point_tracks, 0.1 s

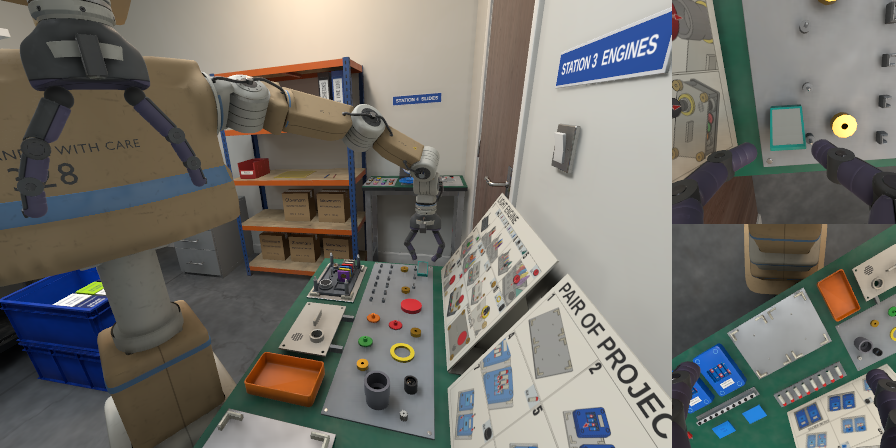R -223 -40 325, 6 94 34, 75 -27 60, 126, tips 0 -74 146, 0 74 147. L 279 102 964, 7 94 34, -95 -5 32, 42, tips 0 30 146, 0 -29 147. Base. Camera 1287, -7 -94 -34
0: (87.4, 59.5, 0.284)
1: (33.6, 201.2, 0.281)
2: (196.1, 173.8, 0.369)
3: (0.000, -0.074, 0.146)
4: (0.000, 0.074, 0.147)
10: (424.5, 219.7, 0.923)
11: (413.2, 254.6, 0.974)
12: (433.7, 256.2, 0.954)
13: (0.000, 0.030, 0.146)
14: (0.000, -0.029, 0.147)
base: (0.000, 0.000, 0.000)

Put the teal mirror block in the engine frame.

0: (87.5, 59.6, 0.284)
1: (33.7, 201.3, 0.281)
2: (196.3, 173.9, 0.369)
10: (424.1, 221.3, 0.925)
11: (412.9, 256.0, 0.976)
12: (433.4, 257.6, 0.956)
13: (0.000, 0.031, 0.146)
